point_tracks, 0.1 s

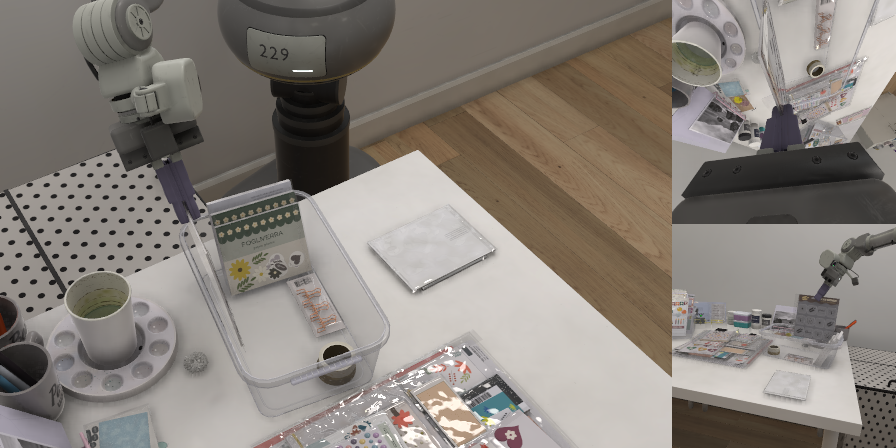R -178 -17 1132, 31 89 33, 91 -38 17, 3. Camera 1004, -1 -72 -69
0: (147.4, 114.9, 1.092)
1: (176.3, 212.3, 1.130)
2: (194.5, 204.9, 1.134)

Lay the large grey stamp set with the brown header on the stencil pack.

0: (149.5, 63.4, 1.059)
1: (180.6, 164.9, 1.097)
2: (196.8, 158.5, 1.100)
